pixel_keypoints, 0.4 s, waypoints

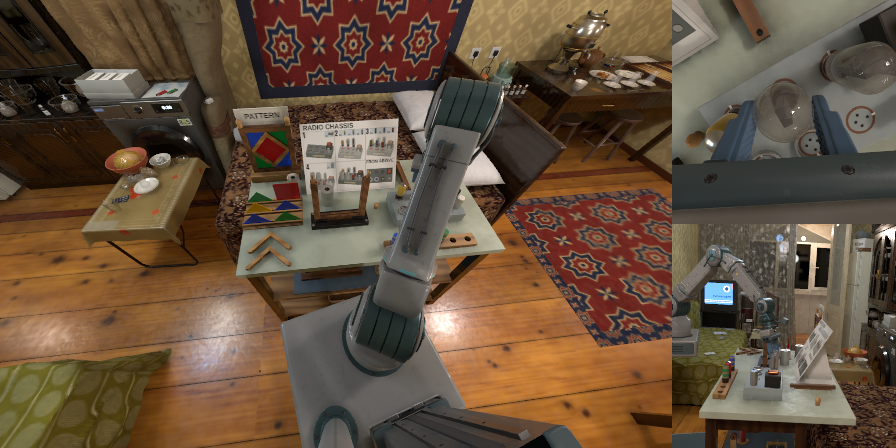R 341 -174 895, 9 38 92, 95 24 -19, 46. Base. Camera 767, 0 -59 -81

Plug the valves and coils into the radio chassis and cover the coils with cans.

R593409509576434507590438510 B500500500
